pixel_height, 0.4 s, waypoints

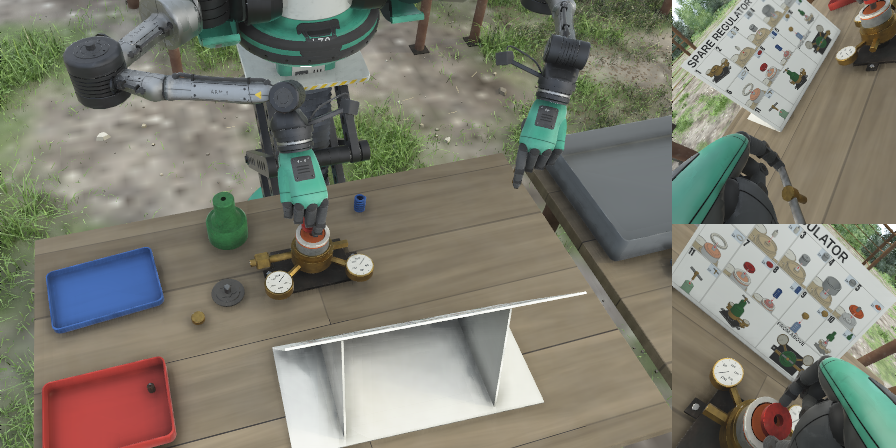R -8 847 719, 0 100 0, 28 0 -96, 21, tips 15 21 124, 15 69 125, 6 44 65, -10 42 58, -22 41 53. L 382 840 857, 0 100 1, 32 -1 95, 43, tips 15 -8 125, 15 -85 125, 6 -45 63, -10 -43 56, -22 -42 51. Base. Camera 982, 3 76 64, 100 -4 0

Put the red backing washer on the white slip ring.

R312222133500499500485t500507498i501492498m500500500r500499501l500500500 L520167142500500500485t501487500i501513499m500500500r500500500l501501500 B500500500
